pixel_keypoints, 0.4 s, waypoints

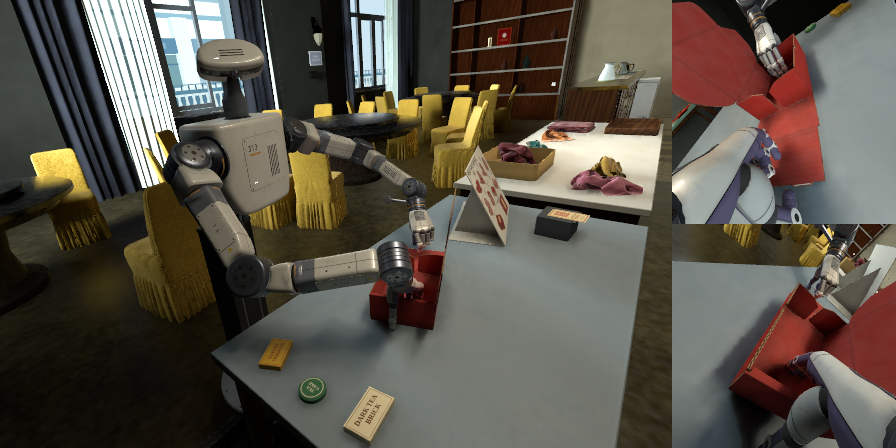R 163 231 878, 5 95 32, 42 -31 85, 96, tips 15 -12 123, 21 106 124, 5 105 125, -13 107 122, -27 102 104. L 288 90 1210, 8 94 32, -1 -32 95, 27, tips 16 -18 107, 16 -76 108, 7 -44 74, -10 -40 66, -22 -39 60. Base. Camera 597, -8 -91 -40

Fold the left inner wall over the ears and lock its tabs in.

R562580510554661508566625508t500500500i500500500m498502500r500500500l500503499 L579496498577538503581548494t500500500i500499500m500500500r500500500l500500500 B500500500
